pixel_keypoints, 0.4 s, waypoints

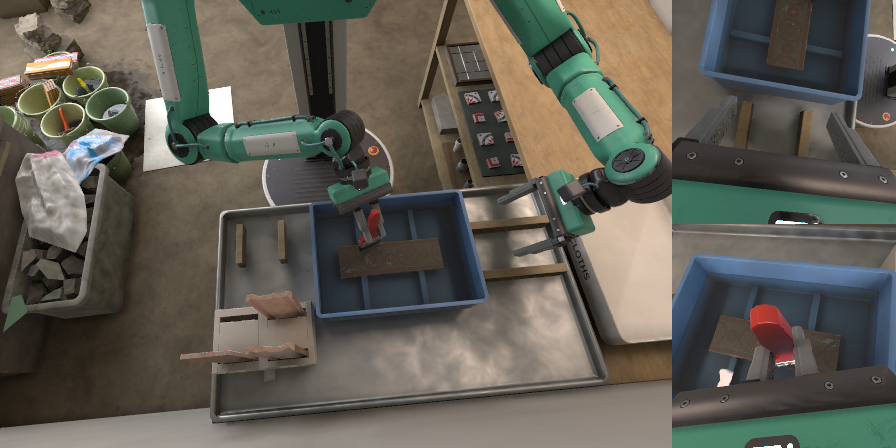R 77 19 704, 33 87 37, -91 40 -14, 19. L 345 3 681, -55 37 75, -9 -92 39, 100. Base. Camera 1570, -3 -40 -92

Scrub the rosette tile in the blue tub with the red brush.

R519432504541510502532516505 L740461500666460500684544500 B500500500
